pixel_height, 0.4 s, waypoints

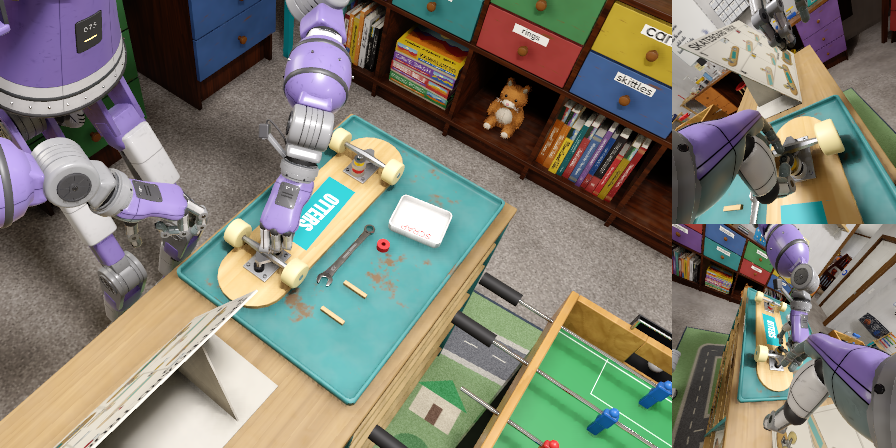R -198 789 566, 0 100 0, 92 0 40, 74, tips 15 2 124, 23 91 125, 6 91 125, -10 40 66. L -26 902 642, 1 100 0, 33 -1 95, 7, tips 17 -31 107, 18 -63 108, 7 -43 74, -10 -40 66. Base. Camera 967, 7 79 60, 100 -9 0

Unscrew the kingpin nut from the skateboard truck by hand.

R165231178500500500501t500500500i500500500m500500500r500500500 L274240066501596501500t500501500i500500500m500500500r500500500 B500500500
